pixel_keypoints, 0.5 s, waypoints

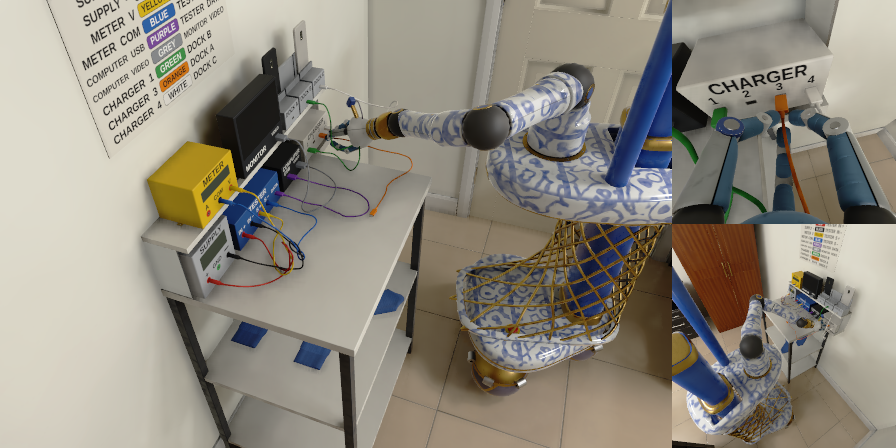R -10 -254 1608, -74 5 67, 67 -1 74, 13, tips 0 -14 146, 12 8 146, -13 7 147. Base. Camera 1749, -4 -74 -67

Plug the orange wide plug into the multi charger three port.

R526362501492371504496373498t500507500i498498500m508496499 B500500500
